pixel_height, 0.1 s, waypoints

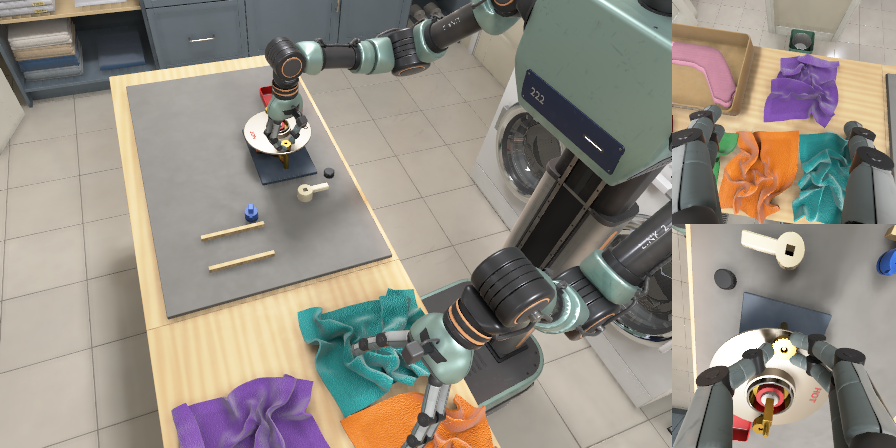R -67 820 914, 0 100 0, -79 0 -62, 15, tips 0 -18 145, 12 14 146, -12 13 146. L 116 654 230, -52 82 -26, -45 0 89, 126, tips 0 75 145, 12 -74 147, -12 -74 147. Base. Camera 933, 6 78 62, 100 -7 0

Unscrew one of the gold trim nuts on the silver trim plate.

R285141114500420500486t500515494i500488495m500489496 L385393279500500499500 B500500500
